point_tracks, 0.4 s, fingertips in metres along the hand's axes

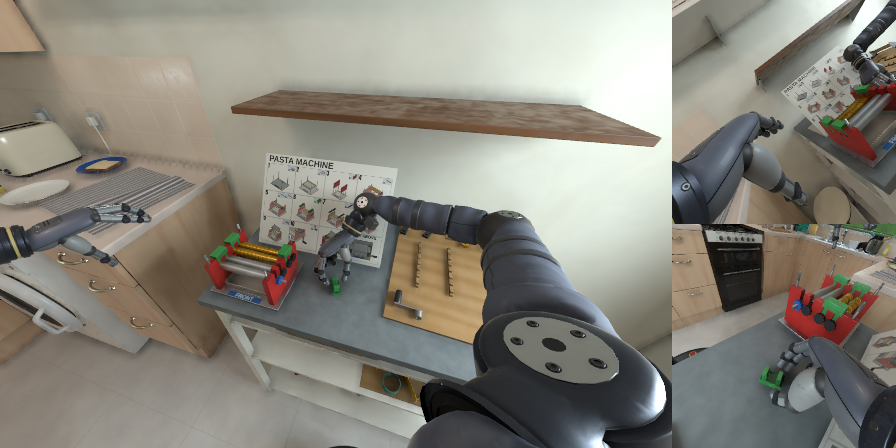R -2 153 637, 7 97 22, -99 10 -13, 34, tips 15 23 124, 24 71 125, 7 72 125, -10 41 66, -22 39 60. L -476 36 519, 35 36 87, -50 85 -15, 96, tips 15 12 123, 21 -106 124, 4 -106 125, -13 -107 122, -28 -104 102. Base. Head -33 39. Camera 546, 0 -78 -63
0: (330.9, 236.4, 0.610)
1: (343.6, 276.0, 0.641)
2: (324.8, 278.6, 0.634)
3 thumb: (0.015, 0.023, 0.124)
4 index: (0.024, 0.071, 0.125)
5 middle: (0.007, 0.072, 0.125)
6 ring: (-0.010, 0.041, 0.066)
7 little: (-0.022, 0.039, 0.060)
10: (52.3, 219.0, 0.414)
11: (110.8, 260.8, 0.510)
12: (143.1, 217.0, 0.527)
13 thumb: (0.015, 0.012, 0.123)
14 index: (0.021, -0.106, 0.124)
15 middle: (0.004, -0.106, 0.125)
16 ring: (-0.013, -0.107, 0.122)
17 little: (-0.028, -0.104, 0.102)
base: (0.000, 0.000, 0.000)
head: (-0.582, 0.677)

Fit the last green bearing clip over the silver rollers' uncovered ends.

0: (331.2, 241.2, 0.613)
1: (343.8, 280.4, 0.643)
2: (325.1, 283.0, 0.636)
5 middle: (0.007, 0.071, 0.125)
6 ring: (-0.010, 0.041, 0.065)
7 little: (-0.021, 0.039, 0.060)
10: (52.1, 219.0, 0.414)
11: (110.6, 260.8, 0.509)
12: (143.0, 217.0, 0.527)
head: (-0.580, 0.677)
